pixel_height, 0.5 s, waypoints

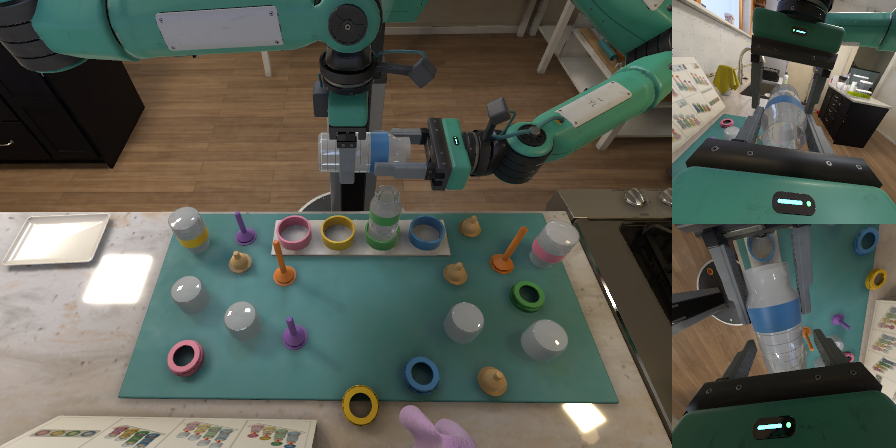R 9 389 425, -1 100 0, -2 0 -100, 84. L 61 390 426, -100 -1 2, 2 -1 100, 58. Base. Camera 668, -2 80 60, 100 2 0

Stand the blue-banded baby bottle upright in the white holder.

R344134313 L385152278499500497492 B500500500
